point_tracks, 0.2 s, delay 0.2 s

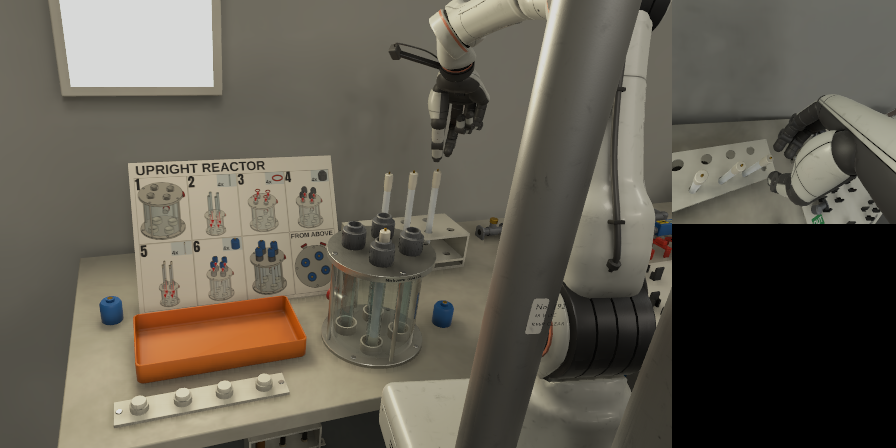R 226 -162 1194, -7 91 41, 39 -35 85, 32, tips 21 40 176, 34 93 177, 9 94 178, -14 57 94, -31 56 84. Base. Camera 642, 7 -90 -42
0: (448.0, 92.6, 1.145)
1: (436.5, 151.2, 1.172)
2: (441.9, 145.5, 1.217)
3: (0.021, 0.040, 0.176)
4: (0.034, 0.093, 0.177)
5: (0.009, 0.094, 0.178)
6: (-0.014, 0.057, 0.094)
7: (-0.031, 0.056, 0.084)
base: (0.000, 0.000, 0.000)

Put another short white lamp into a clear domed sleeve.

0: (448.5, 99.8, 1.171)
1: (437.7, 157.0, 1.200)
2: (442.6, 150.8, 1.244)
6: (-0.014, 0.057, 0.093)
7: (-0.030, 0.056, 0.084)
